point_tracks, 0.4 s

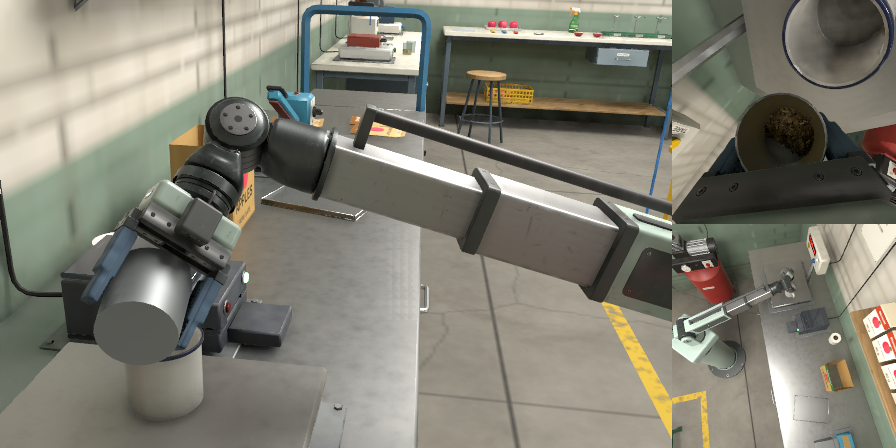R -185 85 639, -35 82 -45, 76 53 38, 82. Camera 528, 3 -93 -36
0: (194.7, 209.2, 0.692)
1: (89.5, 286.4, 0.619)
2: (184.2, 338.5, 0.658)

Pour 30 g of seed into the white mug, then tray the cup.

0: (196.3, 211.5, 0.707)
1: (96.0, 281.4, 0.627)
2: (179.2, 332.8, 0.656)
